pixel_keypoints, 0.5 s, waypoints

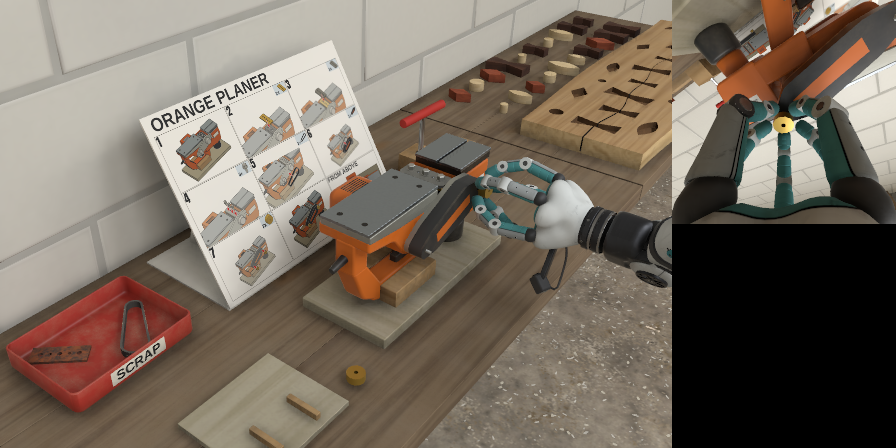R 224 -48 1074, -77 -34 54, -7 -79 -61, 31, tips 0 -24 147, 22 -7 147, 14 19 147, -13 19 147, -22 -8 147. Base. Camera 698, 0 -84 -54

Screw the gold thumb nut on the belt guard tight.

R728491500654463502649436497t500500500i500499500m500500500r500500500l500500500 B500500500
